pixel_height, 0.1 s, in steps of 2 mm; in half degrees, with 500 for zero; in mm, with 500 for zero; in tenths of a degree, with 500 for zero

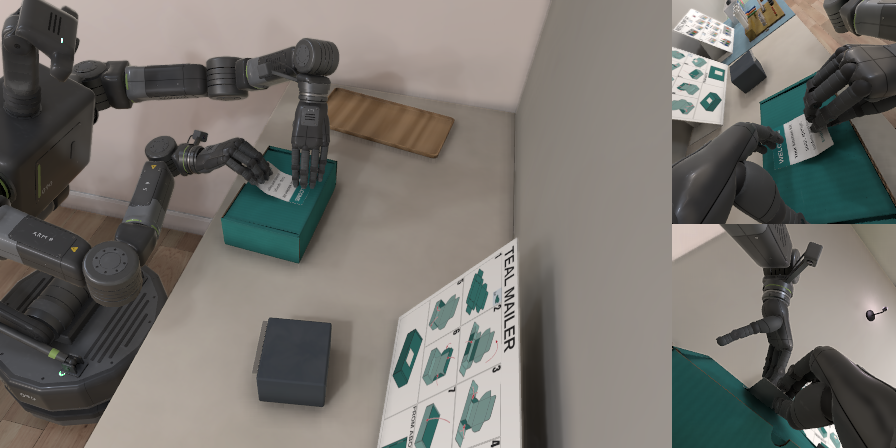R -121 773 907, 84 47 -29, 47 -88 -5, 0, tips 15 42 124, 21 53 125, 5 52 125, -12 52 121, -28 50 109. L -44 766 943, -3 99 11, 5 -11 99, 96, tips 15 12 123, 21 -106 124, 4 -107 126, -13 -106 122, -28 -104 102. Base. Camera 1674, 3 71 70, 100 -4 0

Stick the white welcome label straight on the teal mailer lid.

R263173451t501508497i499494498m500495497r500500500l500500499 L300167449500500500500t500500501i500500500m500500500r500500500l500499500 B500500500
